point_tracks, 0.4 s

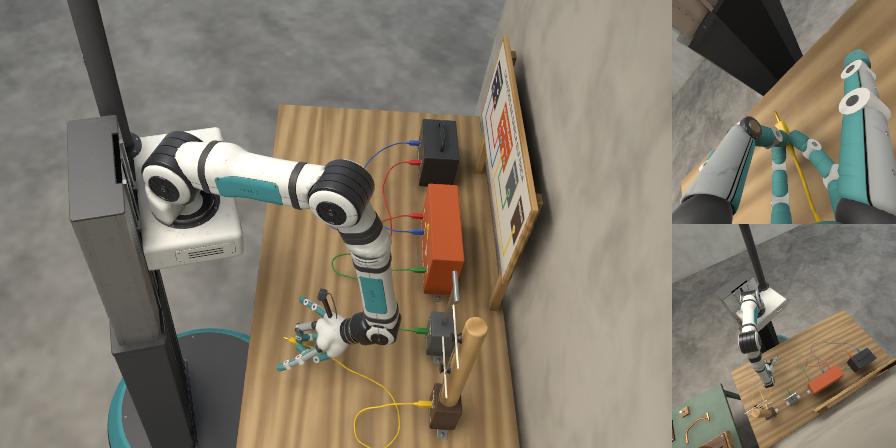R -87 282 1735, -76 24 60, 60 61 52, 5, tips 0 -4 138, 98 -32 141, 12 5 142, -12 6 142, -88 -29 145. Base. Camera 1600, 5 -61 -79
0: (336.8, 332.8, 1.663)
1: (295.6, 337.3, 1.729)
2: (302.0, 342.6, 1.742)
3: (0.000, -0.004, 0.138)
4: (0.098, -0.032, 0.141)
5: (0.012, 0.005, 0.142)
6: (-0.012, 0.006, 0.142)
7: (-0.088, -0.029, 0.145)
base: (0.000, 0.000, 0.000)

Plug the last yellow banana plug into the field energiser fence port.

0: (337.2, 328.8, 1.647)
1: (296.0, 333.9, 1.714)
2: (301.4, 338.4, 1.724)
3: (0.000, 0.000, 0.136)
4: (0.099, -0.032, 0.140)
5: (0.000, 0.000, 0.137)
6: (0.000, 0.001, 0.137)
